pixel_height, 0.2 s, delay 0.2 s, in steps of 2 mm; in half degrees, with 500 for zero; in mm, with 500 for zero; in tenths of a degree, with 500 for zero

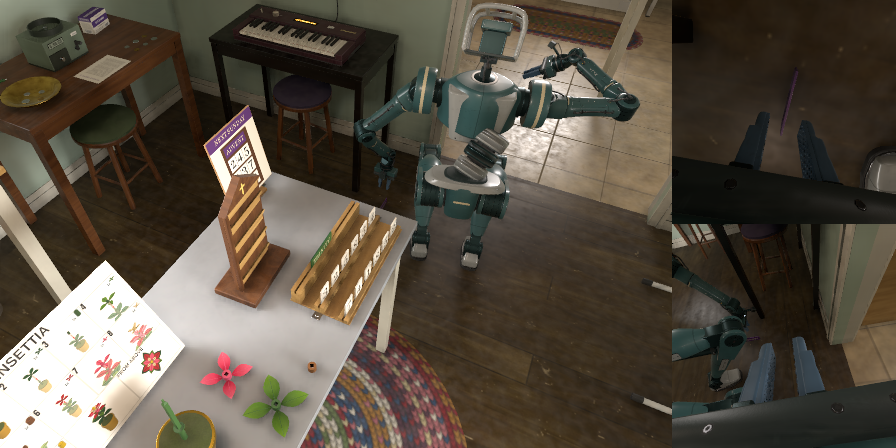R 827 1132 1953, -75 57 34, 40 -1 91, 20. L 245 1740 1904, -3 100 -2, 89 2 -46, 31. Base. Camera 1893, 0 73 68, 100 0 0

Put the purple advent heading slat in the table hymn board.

R524079368 L383188064 B500500500
